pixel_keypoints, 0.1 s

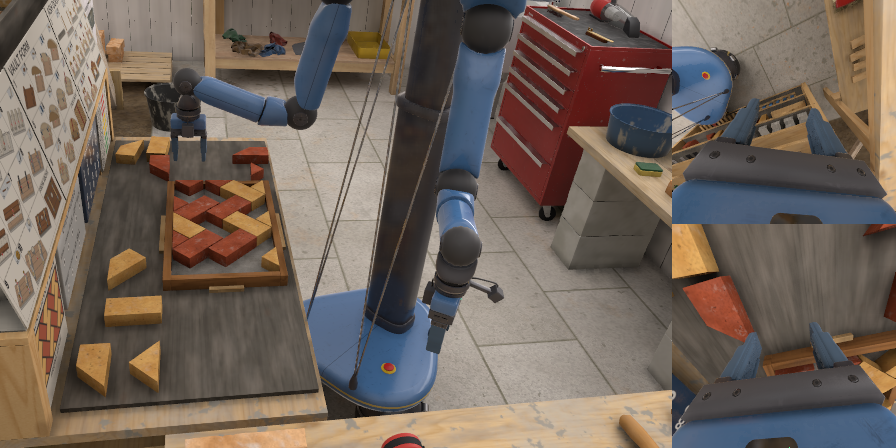R -426 -199 1860, -9 84 53, 99 1 16, 68. L 210 227 1310, -10 83 54, -37 48 -80, 66. Base. Camera 971, 10 -83 -54

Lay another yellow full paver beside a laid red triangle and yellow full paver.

R341329520327383520357385520 L612596500 B500500500
